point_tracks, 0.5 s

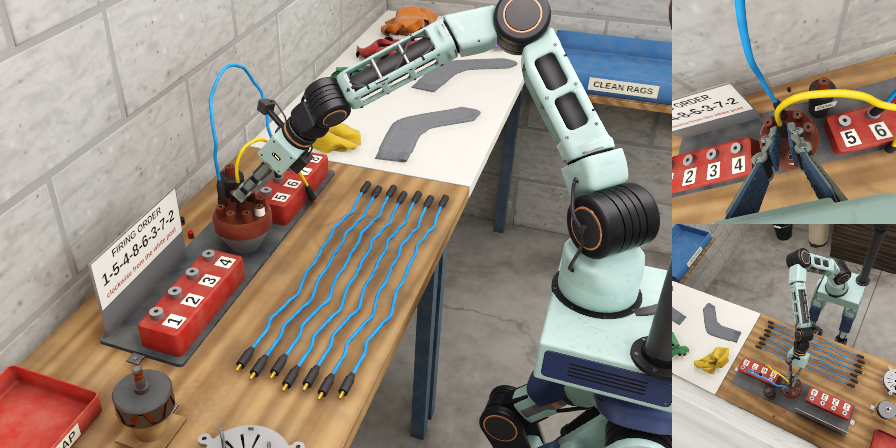R -178 -69 1485, -58 51 63, 37 -52 77, 13. Base. Camera 924, -2 -83 -56
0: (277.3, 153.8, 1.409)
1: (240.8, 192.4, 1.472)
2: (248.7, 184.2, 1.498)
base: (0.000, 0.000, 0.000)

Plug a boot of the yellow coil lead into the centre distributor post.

0: (276.9, 165.3, 1.426)
1: (244.9, 203.6, 1.494)
2: (249.5, 198.7, 1.510)
